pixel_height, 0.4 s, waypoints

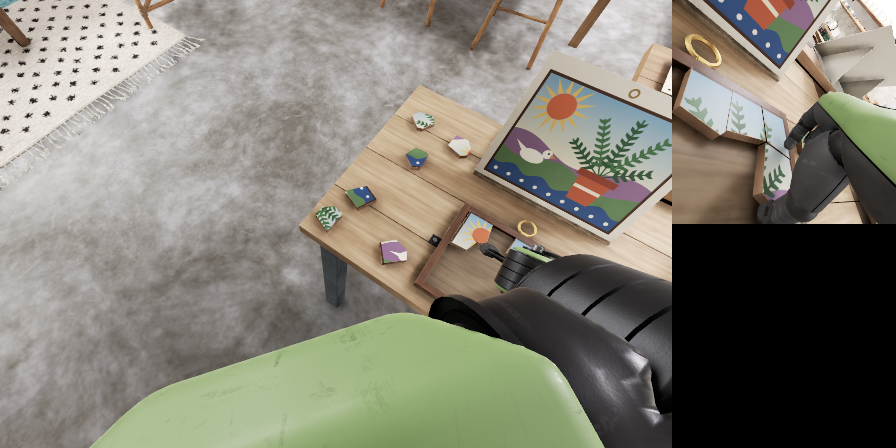R 427 647 159, 29 93 -23, 89 -17 43, 43, tips 15 7 124, 14 86 125, 7 44 74, -10 40 66. Base. Head -17 64. Camera 681, 0 90 43, 100 0 0

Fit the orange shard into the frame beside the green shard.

R552292041501500499499t499500500i500499500m500500499r500500499 E500500
